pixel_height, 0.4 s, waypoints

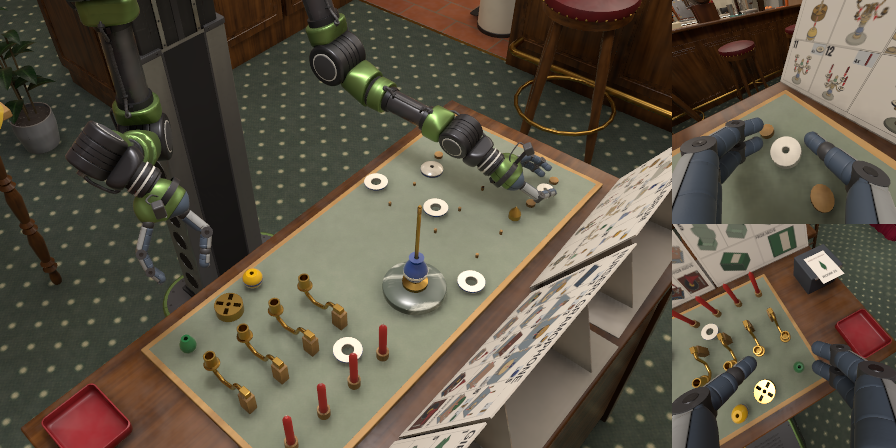R -299 873 750, 22 82 -53, -92 0 -38, 60, tips 0 -39 145, 12 38 147, -12 38 147. L 436 1063 1142, 86 46 20, 12 19 -97, 44, tips 0 31 145, 12 -30 147, -12 -30 146. Base. Camera 1112, -3 72 69, 100 4 0

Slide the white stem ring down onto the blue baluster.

R180266238500500500500t500500500i500500500m500500500 L543187026t500500500i500500500m500500500 B500500500
